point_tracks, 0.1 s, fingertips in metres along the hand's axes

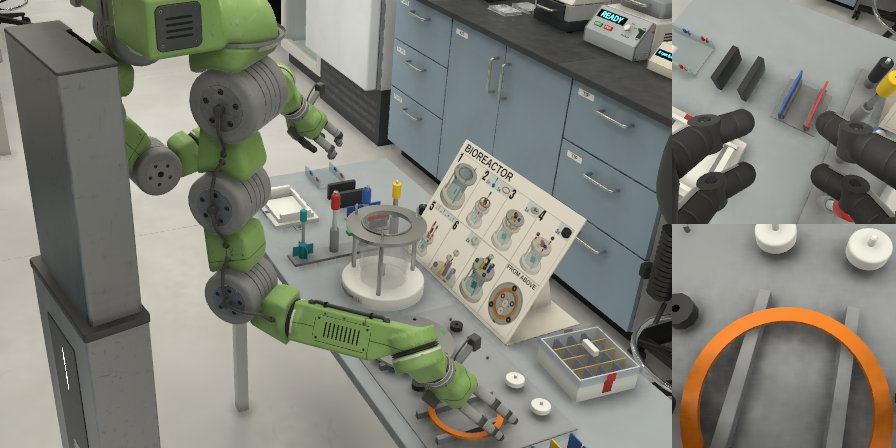R 242 319 1494, 47 49 74, 63 40 -67, 126, tips 18 -82 142, 18 82 142, -18 78 144, -18 -78 144. L -25 -183 1935, 40 42 81, 76 34 -55, 36, tips 18 26 147, 18 -26 146, -18 -26 146, -18 26 146. Base. Camera 1033, 3 -87 -49
0: (445.1, 377.7, 1.406)
1: (441.2, 379.5, 1.543)
2: (501.2, 424.0, 1.446)
3 thumb: (0.018, -0.082, 0.142)
4 index: (0.018, 0.082, 0.142)
5 middle: (-0.018, 0.078, 0.144)
6 ring: (-0.018, -0.078, 0.144)
10: (302.0, 117.0, 1.837)
11: (333.5, 147.7, 1.919)
12: (315.4, 140.7, 1.950)
13 thumb: (0.018, 0.026, 0.147)
14 index: (0.018, -0.026, 0.146)
15 middle: (-0.018, -0.026, 0.146)
16 ring: (-0.018, 0.026, 0.146)
base: (0.000, 0.000, 0.000)

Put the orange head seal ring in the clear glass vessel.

5 middle: (-0.018, 0.063, 0.147)
6 ring: (-0.018, -0.063, 0.147)
10: (302.1, 117.0, 1.837)
11: (333.5, 147.7, 1.919)
12: (315.4, 140.8, 1.950)
13 thumb: (0.018, 0.026, 0.146)
